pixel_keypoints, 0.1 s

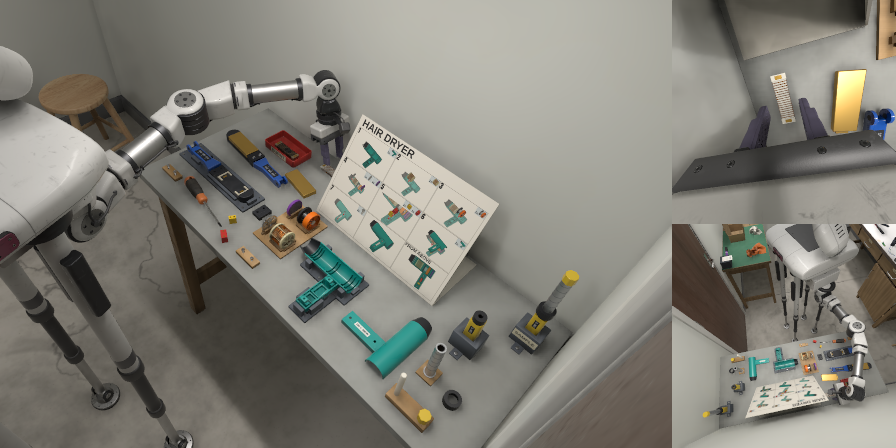R -8 -197 1441, 8 77 64, -73 48 -49, 41. Base. Camera 1021, 7 -66 -75

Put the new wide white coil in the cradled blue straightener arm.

R493346503 B500500500
